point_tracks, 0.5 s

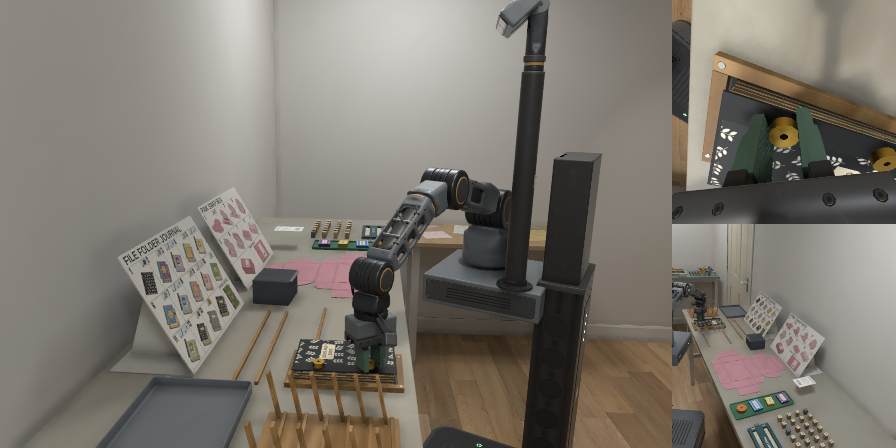R 71 288 1104, 0 97 23, -89 10 -45, 24. Base. Camera 581, 1 -97 -22
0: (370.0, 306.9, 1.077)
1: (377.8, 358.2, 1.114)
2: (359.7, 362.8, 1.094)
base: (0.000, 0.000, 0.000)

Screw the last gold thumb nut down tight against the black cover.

0: (370.3, 307.0, 1.076)
1: (376.8, 362.7, 1.096)
2: (360.9, 358.6, 1.112)
